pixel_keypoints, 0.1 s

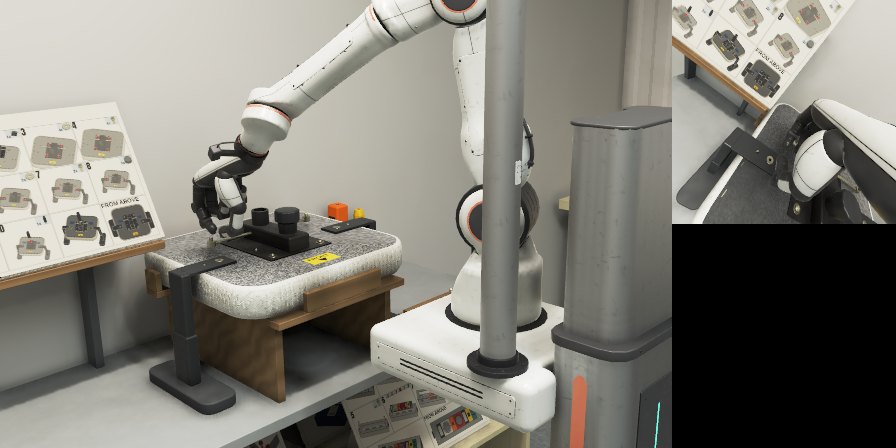R -231 24 1564, 0 95 31, -71 -22 67, 5, tips 24 48 154, 25 86 157, 9 61 103, -14 57 92, -31 55 80. Base. Camera 748, -3 -96 -27

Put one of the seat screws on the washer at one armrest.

R381425499386514500381511497t500500500i500500500m499500502r500500502l501500502 B500500500
